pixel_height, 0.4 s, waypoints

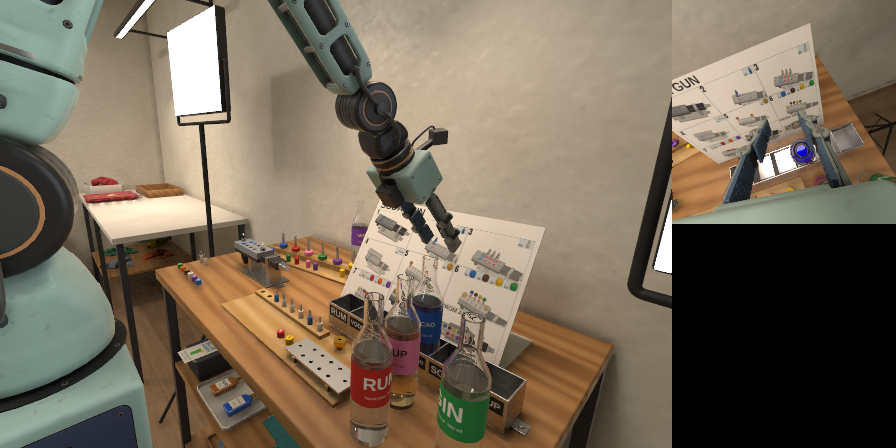R 189 167 589, 53 76 37, 56 0 -83, 50. Base. Camera 422, 0 24 97, 100 -1 0

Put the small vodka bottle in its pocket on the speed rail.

R437223270500496500500 B500500500
